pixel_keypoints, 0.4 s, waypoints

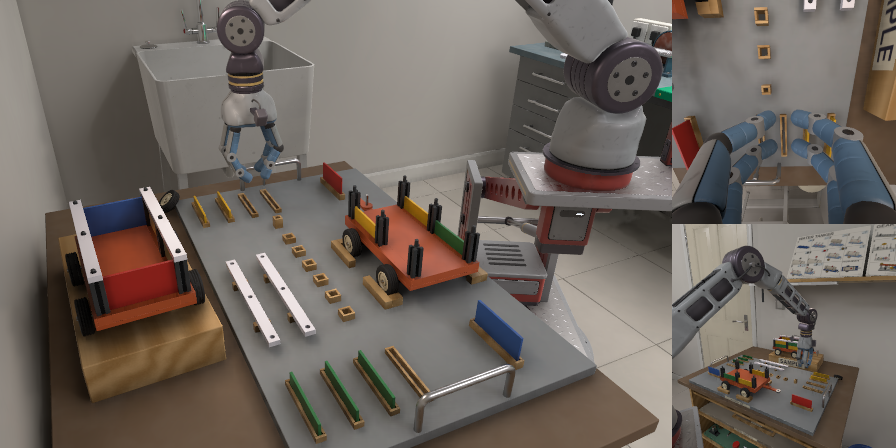R -153 -100 1042, 0 88 48, -91 21 -37, 15, tips 18 -16 147, 18 15 147, -18 16 146, -18 -16 146. Base. Camera 546, 1 -87 -48

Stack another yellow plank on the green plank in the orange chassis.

R380358563396443560376449559t500500500i500500500m500500500r500500500
